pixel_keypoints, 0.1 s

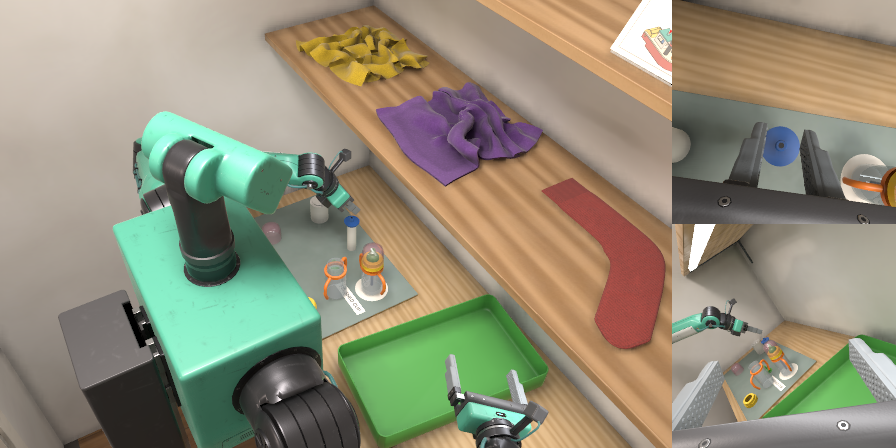R 256 257 1112, 0 -61 79, 94 27 20, 110. L 42 -50 1732, 51 39 77, 49 60 -63, 30. Base. Camera 1339, -1 -72 -69

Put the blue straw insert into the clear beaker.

R657806500611705500676729500 L493453509 B500500500
